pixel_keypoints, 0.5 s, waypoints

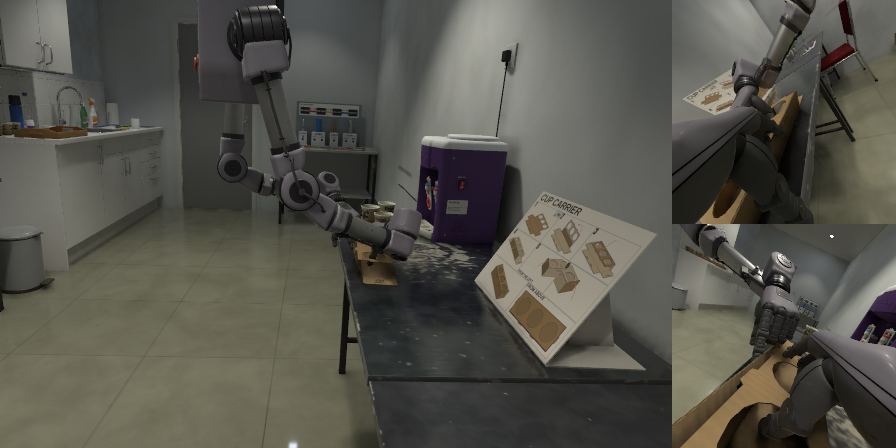R 100 84 1340, -31 77 55, -7 -60 80, 60, tips 17 1 124, 26 107 124, 5 44 74, -11 40 66, -27 38 59. L 28 64 1395, 9 99 5, -54 1 84, 71, tips 15 12 123, 26 -103 125, 5 -44 74, -11 -40 66, -27 -37 60. Base. Camera 1192, 5 -97 -25

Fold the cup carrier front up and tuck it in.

R544502501529557510527535499t499499500i499488503m500499500r500500500l500500500 L505471500500527502518528497t499500500i501492497m500500500r500500500l500500500 B500500500
